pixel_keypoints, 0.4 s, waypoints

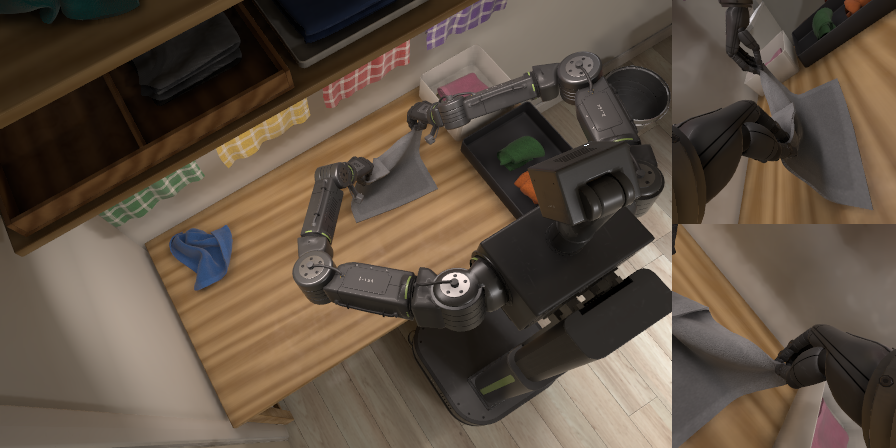R 231 -276 1528, 6 33 94, -70 -65 28, 0, tips 14 40 101, 19 48 106, 3 46 104, -11 41 103, -23 43 92. L 83 -123 1516, 13 34 93, -63 76 -19, 0, tips 13 -31 106, 16 -44 106, 4 -43 105, -11 -38 102, -23 -40 92. Base. Camera 2288, -10 -36 -93

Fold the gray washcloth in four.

R574320537573355535568348535t503522486i497482492m501492496r500500500l500500500 L518401527521432526524424525t501478492i500512495m500505498r500500500l500499500
